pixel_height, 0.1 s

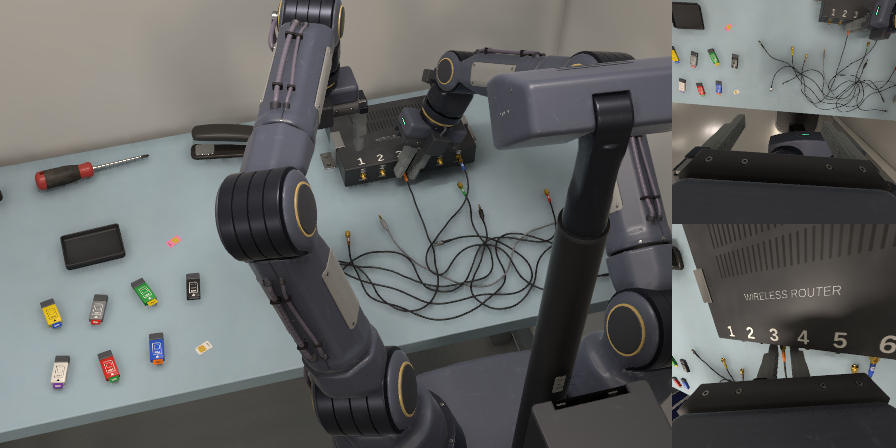R 104 1411 1358, -39 92 -10, 89 40 23, 16. L -43 1099 1102, 0 100 0, 97 0 24, 110. Camera 1446, -1 75 66, 100 1 0

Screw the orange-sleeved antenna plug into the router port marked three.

R405170035504500481506 L315147347500500500500
